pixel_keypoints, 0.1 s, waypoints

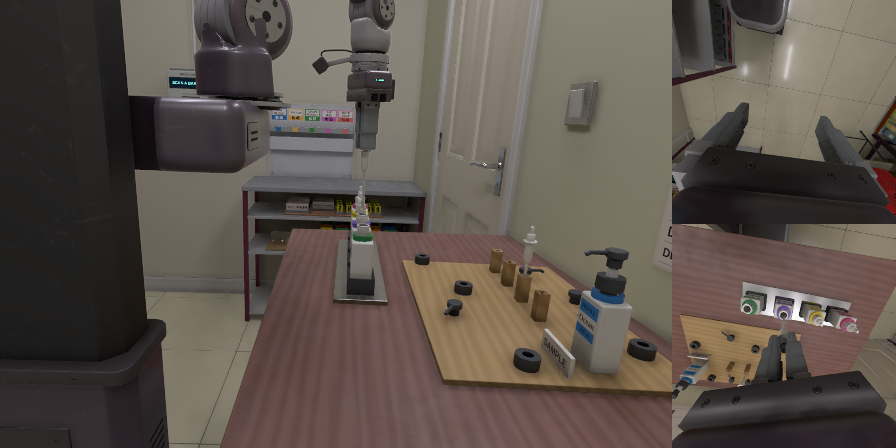R 55 -151 773, -3 97 26, -32 -25 91, 12. L -569 -233 963, -4 97 25, -100 -3 -2, 94. Base. Camera 310, 4 -97 -25

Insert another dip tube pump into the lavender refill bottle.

R531333524530431525524429518 L250267500 B500500500
